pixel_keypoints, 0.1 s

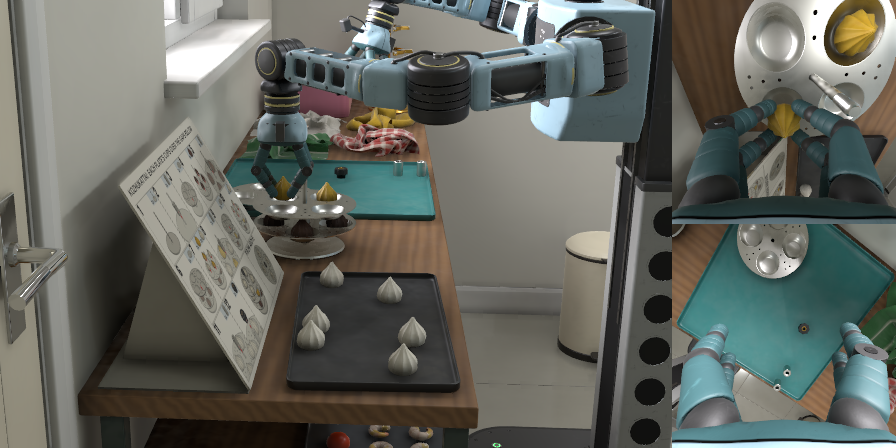R 49 -299 2103, -30 95 11, -53 -26 81, 112, tips 18 -66 131, 19 66 131, -19 66 132, -19 -66 131. L -91 -62 1672, -1 96 30, 100 2 -3, 14, tips 19 15 130, 19 -15 130, -19 -15 130, -19 16 130. Base. Camera 564, 1 -95 -30

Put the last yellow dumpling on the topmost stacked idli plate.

R538214500537300501506287499i500500500m500499500r500500500 L446344500451446501440446500t500496499i500505498m500506498r500495498 B500500500
